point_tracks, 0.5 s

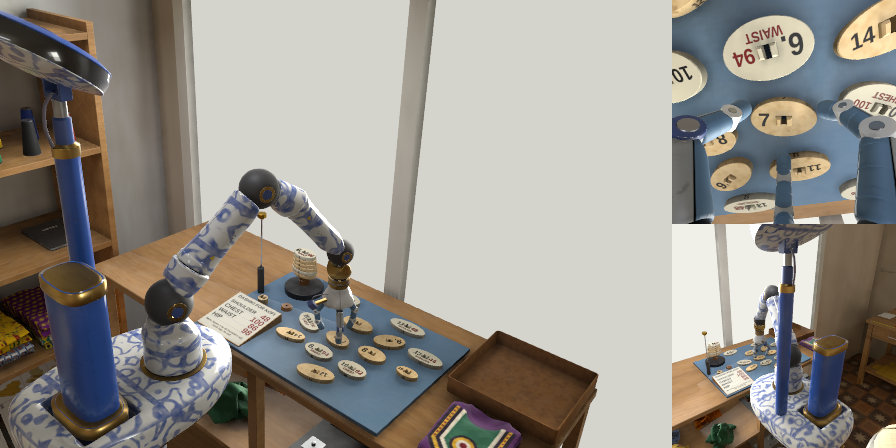R 1 302 1822, -4 90 43, -12 -43 89, 75, tips 0 -46 147, 39 23 146, -40 23 147. Base. Camera 1960, 4 -90 -43
0: (337.3, 292.7, 1.771)
1: (337.6, 338.3, 1.780)
2: (333.5, 319.1, 1.865)
3: (0.000, -0.046, 0.147)
4: (0.039, 0.023, 0.146)
5: (-0.040, 0.023, 0.147)
base: (0.000, 0.000, 0.000)

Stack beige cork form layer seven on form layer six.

0: (337.3, 295.3, 1.774)
1: (337.7, 340.8, 1.784)
2: (333.9, 321.2, 1.869)
5: (-0.040, 0.022, 0.147)
